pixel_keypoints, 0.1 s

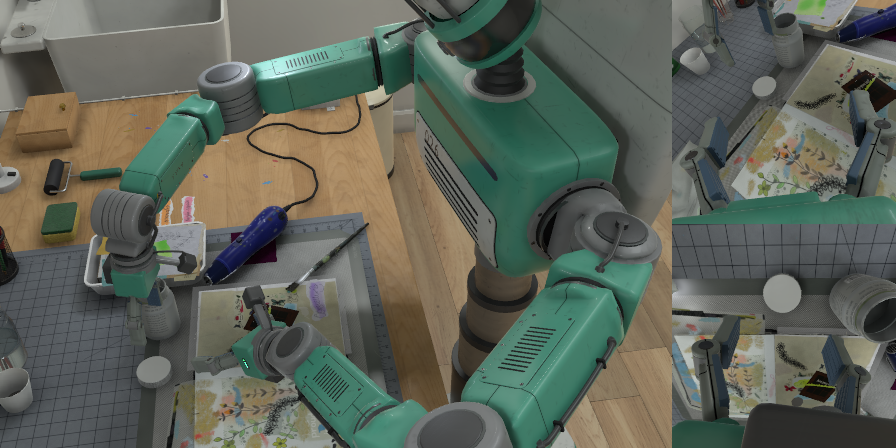R -310 157 1333, 1 78 63, 12 -62 77, 78. L -165 180 1247, -59 1 81, 70 -49 52, 105. Base. Camera 1851, -5 -76 -65

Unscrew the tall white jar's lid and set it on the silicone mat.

R327519502320637494338581498 L433685500 B500500500
